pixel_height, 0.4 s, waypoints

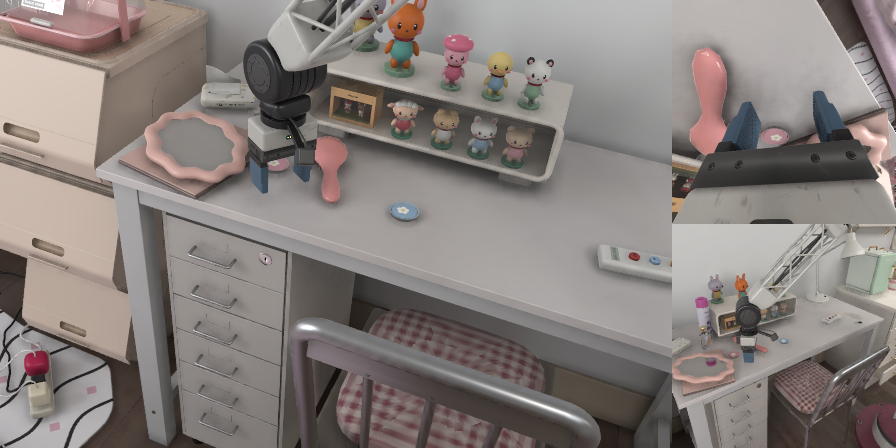R -42 586 907, 0 100 0, -84 0 -54, 66. Camera 618, 5 60 80, 100 -8 0

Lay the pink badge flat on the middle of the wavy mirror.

R275153032500444500500
